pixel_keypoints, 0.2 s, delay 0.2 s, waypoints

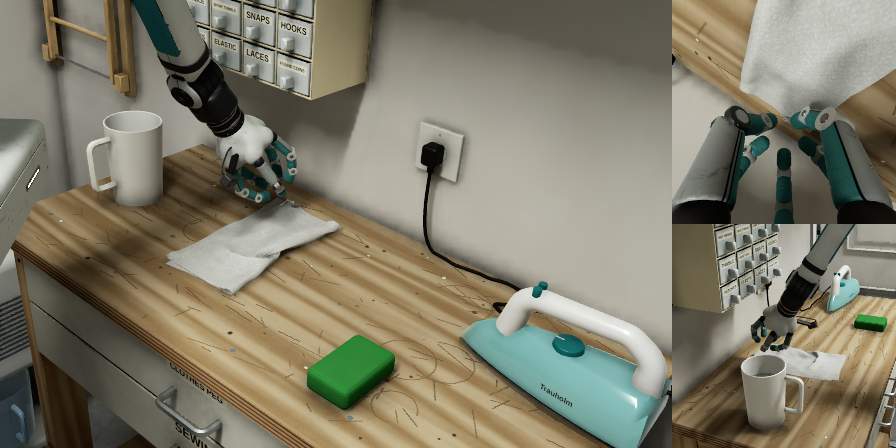R -111 -74 1327, 43 60 68, -45 -51 73, 36, tips 0 -26 147, 25 -8 147, 15 21 146, -15 21 146, -25 -8 146. Camera 676, 7 -87 -49

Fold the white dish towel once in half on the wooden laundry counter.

R409369503445451505435422506t500500500i500500500m501501501r500501501l500500500
